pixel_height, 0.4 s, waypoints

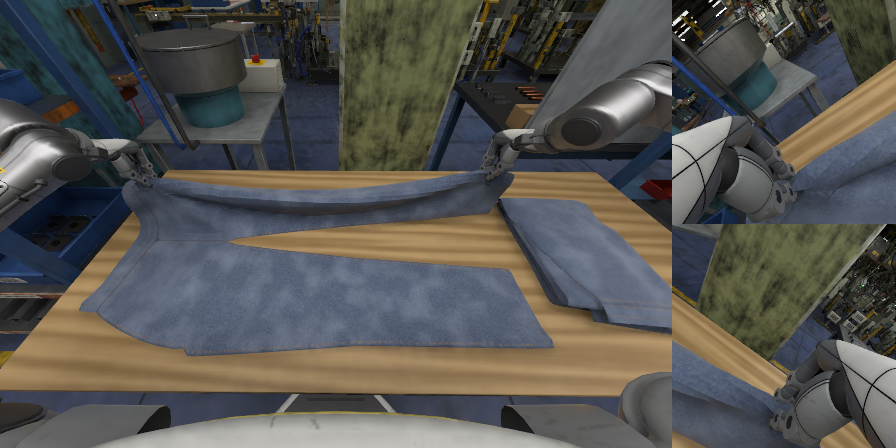R 390 347 477, 0 100 9, 0 -9 100, 0, tips 17 40 134, 25 54 136, 7 54 135, -11 52 132. L -490 367 471, 0 100 8, 0 8 -100, 0, tips 17 -43 133, 26 -56 136, 5 -53 135, -11 -51 132. Base. Head 0 49. Camera 525, 0 75 66, 100 0 0

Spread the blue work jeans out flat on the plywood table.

R486172178t506543475i492473485m499486491 L148179158t506459476i491528485m500512493 B490500500 E500500
